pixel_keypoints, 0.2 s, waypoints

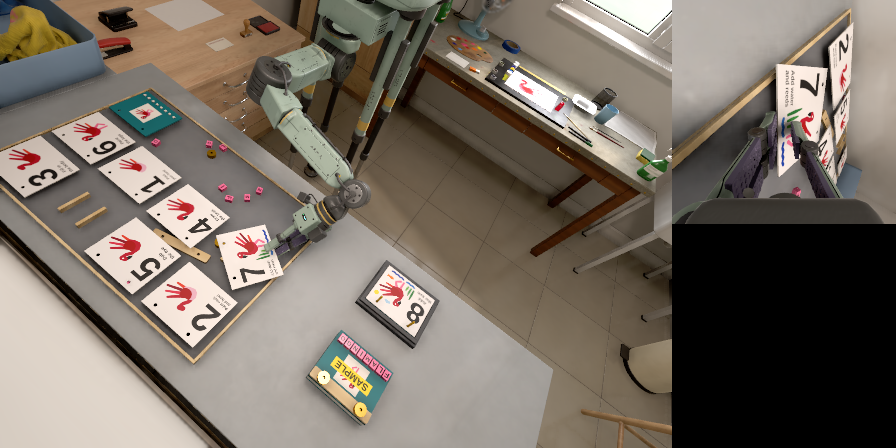R -156 57 833, -82 52 23, -40 -25 -88, 17. Base. Camera 1554, 26 -54 -80

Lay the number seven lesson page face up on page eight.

R476495500440533491436531509
